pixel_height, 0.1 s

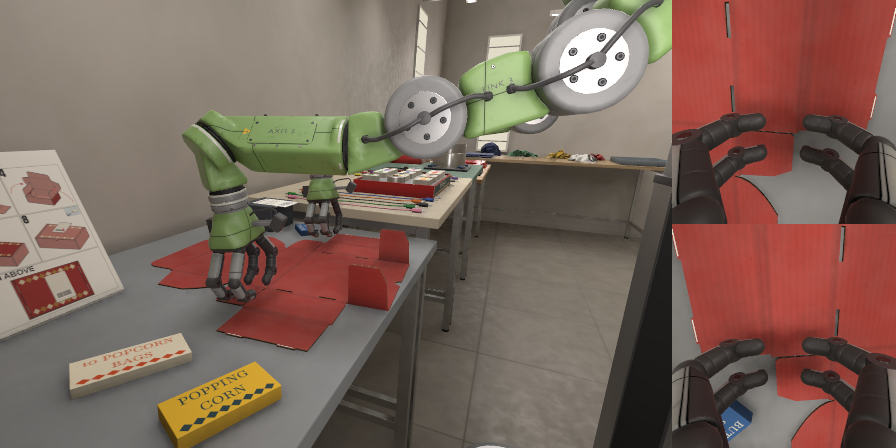R -19 278 932, 10 98 -15, -34 -10 -93, 35, tips 18 -26 130, 18 25 131, -18 25 130, -18 -25 131. L -139 277 588, 16 99 5, -31 10 -94, 34, tips 18 25 130, 18 -25 130, -18 -25 131, -18 25 130. Base. Camera 300, 1 25 97, 100 -2 0

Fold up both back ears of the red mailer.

R325236021500500500501t500501500i500500500m500500500r500500500 L250292022500500500501t500500500i500500500m500500500r500500500 B500500500
